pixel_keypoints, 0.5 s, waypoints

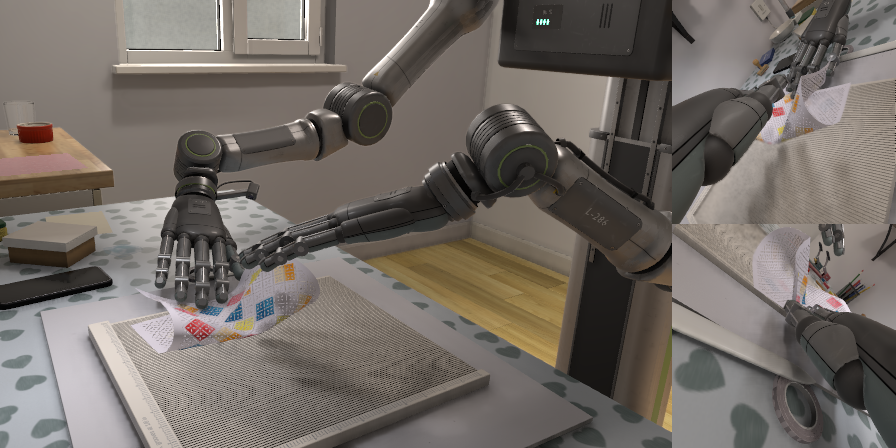R -201 116 887, -10 99 2, 30 5 -95, 33, tips 62 125 88, 32 171 115, 5 182 121, -21 172 116, -47 144 105. L 15 90 684, -25 93 29, 95 29 -11, 34, tips 66 -123 89, 31 -167 120, 5 -183 121, -21 -172 116, -47 -146 101. Camera 1106, 3 -95 -30

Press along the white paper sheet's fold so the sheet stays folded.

R374499500364612500367622505t500500500i501494507m500500501r500500500l499503496 L508544522482684528445654523t500500500i501497495m500501501r499500500
